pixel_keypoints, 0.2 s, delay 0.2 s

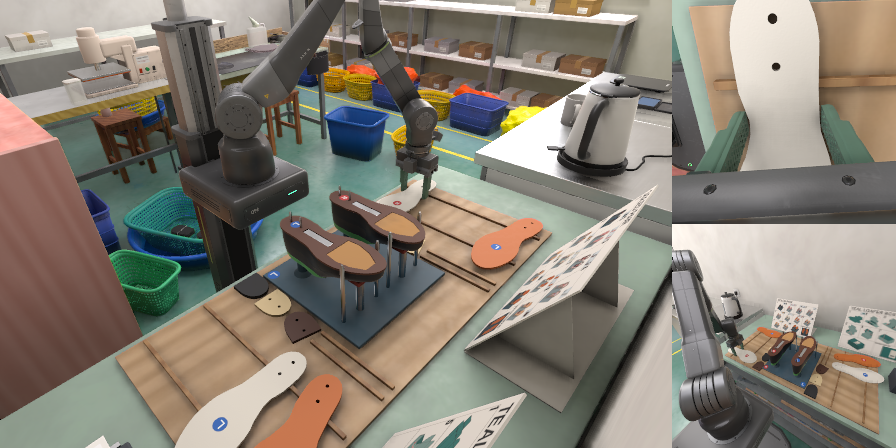R 230 -98 1235, 3 82 56, 75 35 -56, 62. Base. Camera 650, -3 -83 -56

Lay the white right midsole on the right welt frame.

R580361458565417458588427463 B500500500
